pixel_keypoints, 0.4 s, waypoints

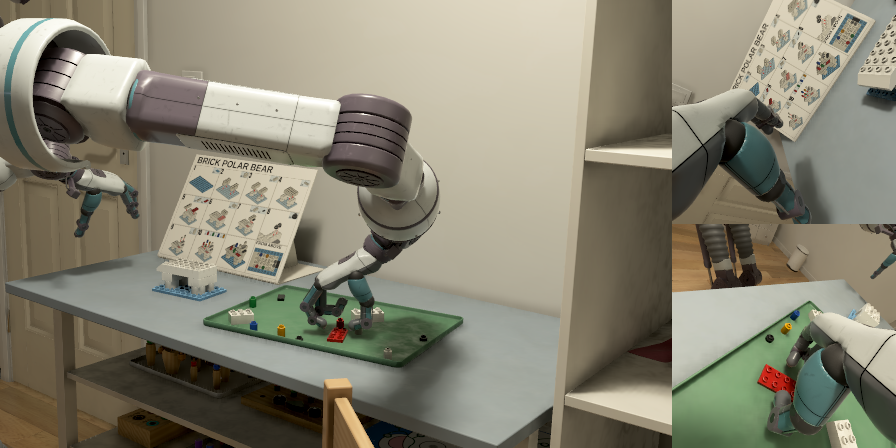R 4 208 1719, -3 98 20, -98 -6 18, 24, tips 24 27 133, 25 89 135, 9 54 93. L -551 -8 2091, -13 76 63, -76 34 -56, 119, tips 22 14 152, 30 -130 154, 6 -130 154. Camera 567, 3 -98 -20

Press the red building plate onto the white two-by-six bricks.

R503579502513667501488664502t500500500i500499500m500500500 L270435500
